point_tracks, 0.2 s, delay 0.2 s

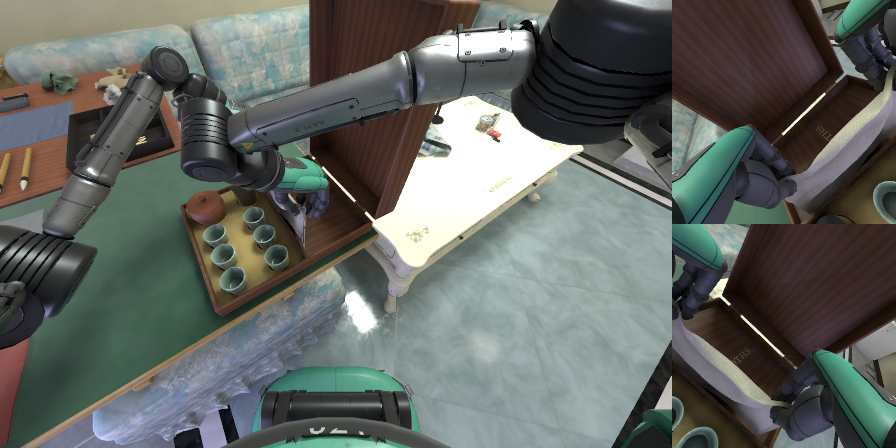R -65 -36 436, -1 59 81, 73 -55 41, 0, tips 15 30 124, 21 45 124, 5 46 125, -13 47 122, -27 49 109. L -166 -154 528, 2 58 81, -92 34 -22, 0, tips 14 -34 125, 20 -48 125, 4 -48 126, -12 -47 122, -28 -88 109. Base. Head 0 42. Camera 1215, 0 -59 -81
0: (292.6, 152.8, 0.339)
1: (297.5, 207.3, 0.432)
2: (305.6, 202.0, 0.441)
3: (0.015, 0.030, 0.124)
4: (0.021, 0.045, 0.124)
5: (0.005, 0.046, 0.125)
6: (-0.013, 0.047, 0.122)
7: (-0.027, 0.049, 0.109)
10: (247.4, 106.5, 0.430)
11: (260.4, 158.8, 0.526)
12: (268.8, 156.4, 0.530)
13: (0.014, -0.034, 0.125)
14: (0.020, -0.048, 0.125)
15: (0.004, -0.048, 0.126)
16: (-0.012, -0.047, 0.122)
17: (-0.028, -0.088, 0.109)
base: (0.000, 0.000, 0.000)
head: (-0.001, 0.734)

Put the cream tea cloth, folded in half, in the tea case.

0: (304.0, 157.3, 0.358)
1: (306.4, 208.6, 0.451)
2: (314.0, 203.5, 0.459)
3: (0.016, 0.043, 0.120)
4: (0.020, 0.040, 0.122)
5: (0.005, 0.043, 0.124)
7: (-0.028, 0.049, 0.109)
10: (254.5, 113.2, 0.446)
11: (268.6, 161.8, 0.544)
12: (276.5, 159.2, 0.548)
13: (0.016, -0.052, 0.120)
14: (0.020, -0.040, 0.121)
15: (0.004, -0.042, 0.124)
16: (-0.012, -0.048, 0.122)
17: (-0.028, -0.089, 0.109)
head: (0.001, 0.734)
